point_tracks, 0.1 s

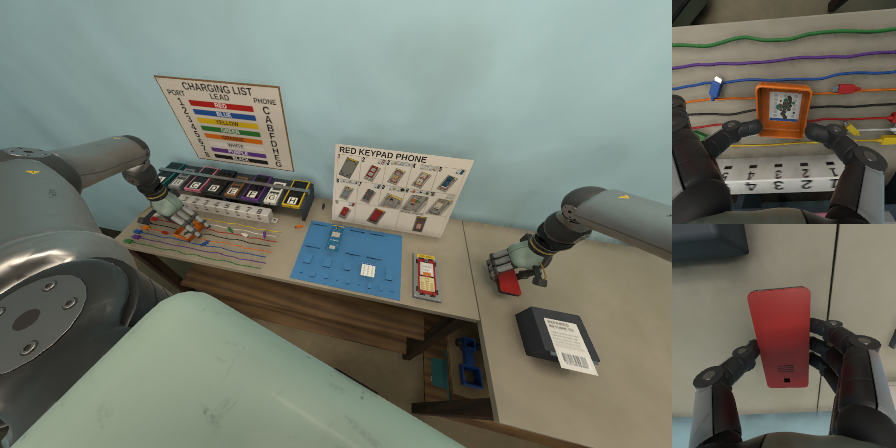R 521 153 685, 0 63 78, -98 -17 14, 50, tips 0 -35 145, 23 33 146, 0 33 146, -23 33 146. L -564 3 824, 0 64 77, -94 -27 22, 44, tips 0 32 129, 23 -102 129, 0 -30 131, -23 -102 129. Base. Head 27 50. Camera 688, 0 -64 -77
0: (531.9, 252.2, 0.592)
1: (517.7, 275.2, 0.680)
2: (493.1, 270.7, 0.690)
3: (0.000, -0.035, 0.145)
4: (0.023, 0.033, 0.146)
5: (0.000, 0.033, 0.146)
6: (-0.023, 0.033, 0.146)
10: (162.3, 200.3, 0.732)
11: (174.9, 221.4, 0.831)
12: (188.5, 226.1, 0.817)
13: (0.000, 0.032, 0.129)
14: (0.023, -0.102, 0.129)
15: (0.000, -0.030, 0.131)
16: (-0.023, -0.102, 0.129)
base: (0.000, 0.000, 0.000)
head: (0.466, 0.873)

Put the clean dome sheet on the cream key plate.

0: (532.0, 252.1, 0.592)
1: (515.1, 274.7, 0.681)
2: (495.6, 271.1, 0.689)
3: (0.000, -0.003, 0.135)
4: (0.023, 0.014, 0.141)
5: (0.000, 0.014, 0.141)
6: (-0.023, 0.015, 0.141)
10: (167.0, 199.8, 0.721)
11: (179.0, 221.3, 0.820)
12: (193.1, 225.9, 0.806)
13: (0.000, 0.031, 0.129)
head: (0.465, 0.872)
